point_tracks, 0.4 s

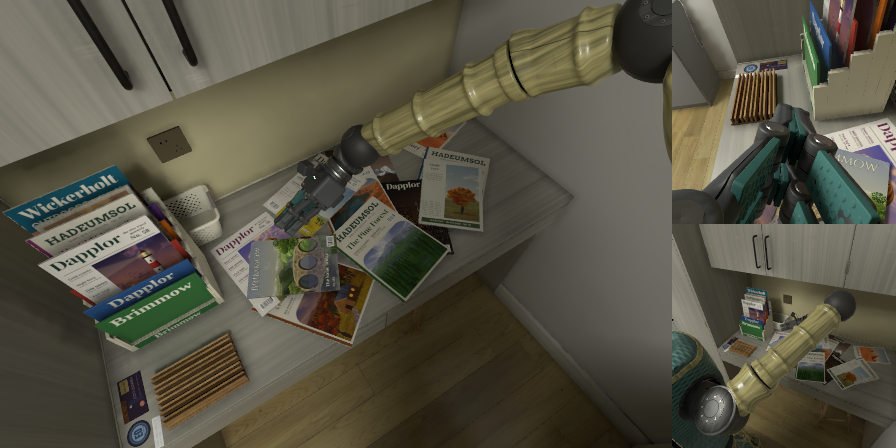R -106 0 787, -69 70 20, -27 -50 82, 0. Base. Camera 909, -7 -56 -83
0: (323.9, 183.7, 0.764)
1: (287.2, 225.4, 0.779)
2: (285.8, 220.8, 0.796)
base: (0.000, 0.000, 0.000)

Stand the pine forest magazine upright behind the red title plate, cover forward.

0: (370.1, 191.9, 0.766)
1: (338.3, 236.8, 0.791)
2: (337.9, 233.2, 0.810)
base: (0.000, 0.000, -0.001)
